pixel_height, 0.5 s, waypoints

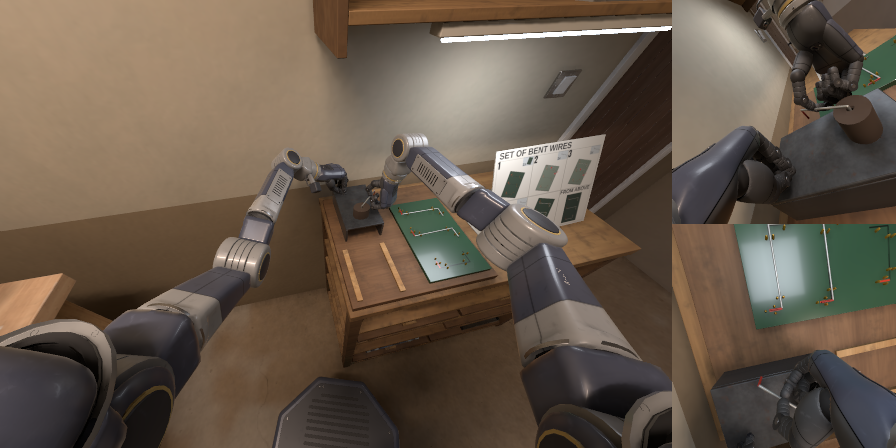R 109 508 564, -65 62 45, 49 79 -38, 0, tips 17 38 107, 19 52 108, 6 44 74, -10 40 66, -22 39 60. L 18 524 610, 26 95 15, -84 30 -46, 0, tips 15 -49 121, 22 -54 127, 4 -50 124, -12 -51 122, -27 -53 109. Base. Camera 623, 0 75 66, 100 0 0

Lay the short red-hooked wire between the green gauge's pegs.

R368194122505500497501t500504497i501495497m500500495r500500495l501501497 L340196077497500502500t501499499i498510497m500502500r500499500l500500500 B500500500
